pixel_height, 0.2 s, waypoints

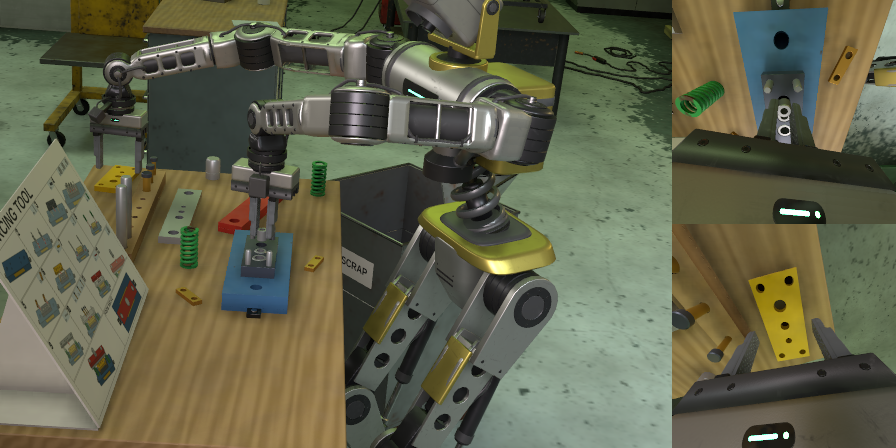R -405 795 2155, 0 100 0, -99 0 14, 74. L -75 752 1757, -1 100 0, 97 1 -26, 17. Base. Camera 833, 3 38 92, 100 -7 0

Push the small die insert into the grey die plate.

R118164039 L262230078500500500492 B500500500
